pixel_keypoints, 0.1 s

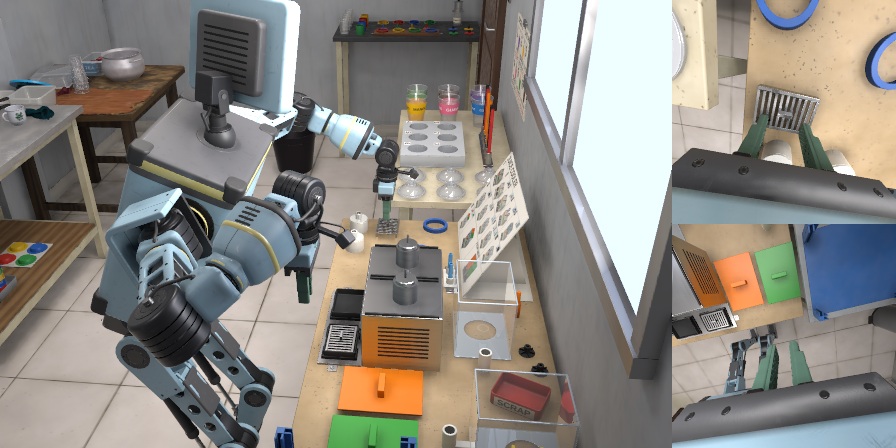R -57 129 1240, 3 87 49, -13 49 -86, 17. L 166 -38 2154, 3 87 50, -16 49 -85, 44. Base. Camera 1109, -3 -87 -50

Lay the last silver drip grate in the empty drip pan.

R465519500 L550442504549498505551483505
